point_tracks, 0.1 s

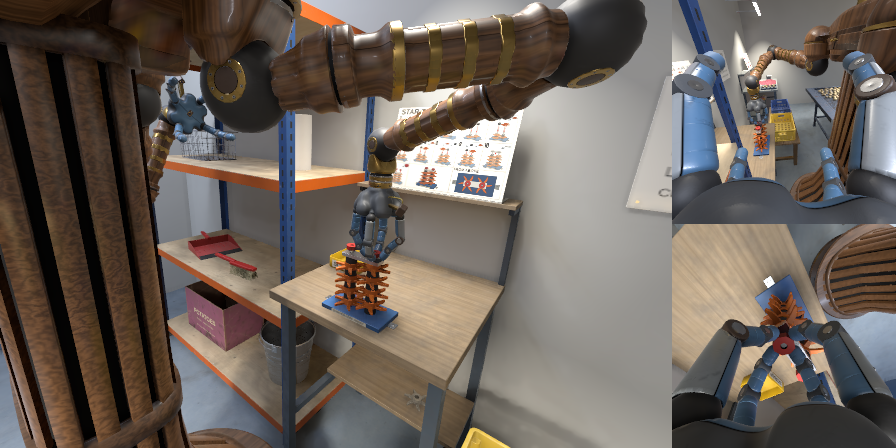R 105 77 827, -4 96 28, -91 -15 39, 26, tips 0 -23 178, 23 0 178, 0 23 178, -23 0 177. L -404 -345 941, 73 17 -66, -50 -52 -69, 195, tips 0 110 179, 110 0 179, 0 -110 179, -110 0 179. Base. Camera 495, 4 -96 -28
0: (377.3, 208.4, 0.794)
1: (382.0, 253.3, 0.818)
2: (365.6, 250.0, 0.836)
3: (0.000, -0.023, 0.178)
4: (0.023, 0.000, 0.178)
5: (0.000, 0.023, 0.178)
6: (-0.023, 0.000, 0.177)
10: (187.5, 113.1, 1.020)
11: (172.9, 81.1, 0.866)
12: (229.3, 135.9, 1.015)
13: (0.000, 0.110, 0.179)
14: (0.110, 0.000, 0.179)
15: (0.000, -0.110, 0.179)
16: (-0.110, 0.000, 0.179)
base: (0.000, 0.000, 0.000)

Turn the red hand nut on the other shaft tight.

0: (377.1, 207.8, 0.794)
1: (378.3, 252.9, 0.816)
2: (369.4, 249.4, 0.838)
3: (0.000, -0.009, 0.170)
4: (0.002, 0.000, 0.166)
5: (-0.001, 0.004, 0.167)
6: (-0.003, 0.000, 0.167)
10: (187.4, 113.2, 1.020)
11: (172.9, 81.3, 0.866)
12: (229.3, 135.9, 1.015)
